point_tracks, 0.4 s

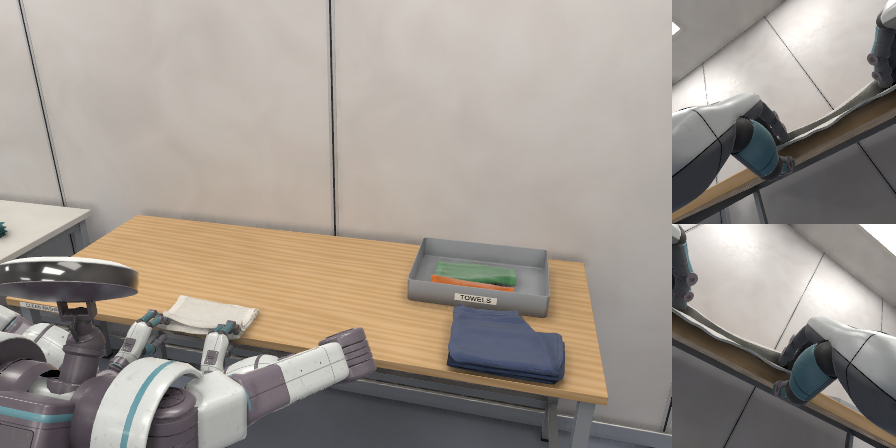R -317 346 1745, 24 -4 97, 8 -99 -6, 30, tips 21 33 153, 30 83 155, 6 83 155. L -534 327 1804, 32 -4 94, -7 99 7, 29, tips 21 -34 153, 30 -83 155, 6 -83 154. Base. Camera 1799, -2 -92 -40
0: (210.6, 349.1, 1.629)
1: (228.0, 347.3, 1.747)
2: (229.2, 330.9, 1.744)
3: (0.021, 0.033, 0.153)
4: (0.030, 0.083, 0.155)
5: (0.006, 0.083, 0.155)
10: (136.6, 338.1, 1.691)
11: (161.3, 337.0, 1.806)
12: (162.1, 321.3, 1.802)
13: (0.021, -0.034, 0.153)
14: (0.030, -0.083, 0.155)
15: (0.006, -0.083, 0.154)
base: (0.000, 0.000, 0.000)

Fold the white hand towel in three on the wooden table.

0: (210.9, 347.5, 1.628)
1: (228.4, 344.7, 1.746)
2: (229.4, 330.5, 1.743)
3: (0.021, 0.038, 0.153)
4: (0.030, 0.078, 0.154)
5: (0.006, 0.078, 0.155)
10: (136.6, 336.6, 1.690)
11: (161.3, 334.4, 1.805)
12: (162.0, 321.2, 1.802)
13: (0.022, -0.035, 0.153)
14: (0.030, -0.079, 0.154)
15: (0.006, -0.079, 0.154)
